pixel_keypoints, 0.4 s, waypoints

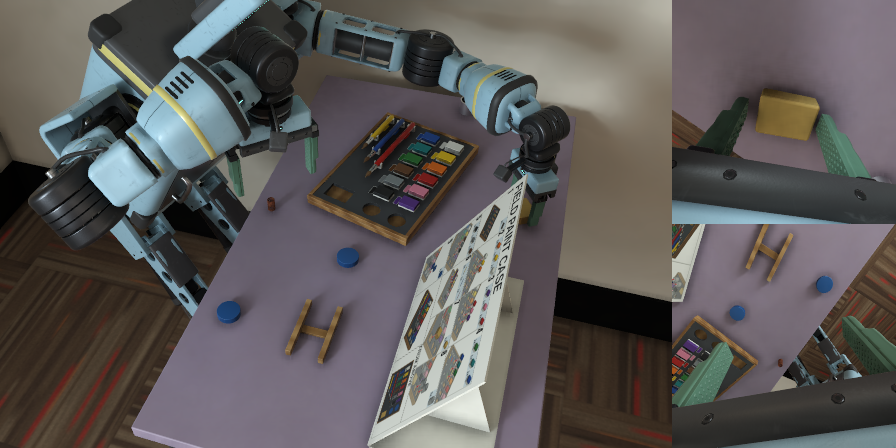R -94 -75 1104, 1 70 71, -90 32 -30, 110. L 392 -35 1479, 1 69 72, -28 -69 67, 69. Base. Camera 1060, -1 -70 -71

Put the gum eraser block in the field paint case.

R433333500 L697408501682466488690482513 B500500500
